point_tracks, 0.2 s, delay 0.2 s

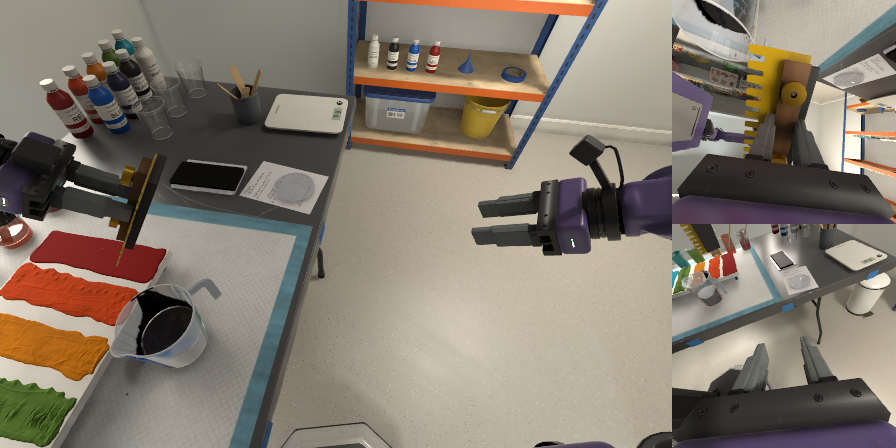R 225 -3 491, -74 8 66, 42 -72 56, 46. L -289 -31 450, 82 29 50, -9 -79 61, 27. Base. Head -5 52. Camera 565, 0 -61 -79
0: (584.8, 213.0, 0.411)
1: (481.0, 237.4, 0.472)
2: (488.3, 206.0, 0.509)
10: (10.7, 167.3, 0.390)
11: (130.0, 187.9, 0.464)
12: (119.7, 213.2, 0.435)
base: (0.000, 0.000, 0.000)
head: (-0.087, 0.908)

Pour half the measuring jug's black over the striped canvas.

0: (586.0, 213.8, 0.409)
1: (481.6, 238.0, 0.471)
2: (488.9, 206.4, 0.507)
10: (8.6, 167.6, 0.388)
11: (126.1, 194.9, 0.454)
12: (121.6, 205.9, 0.441)
base: (0.017, 0.000, 0.002)
head: (-0.085, 0.906)
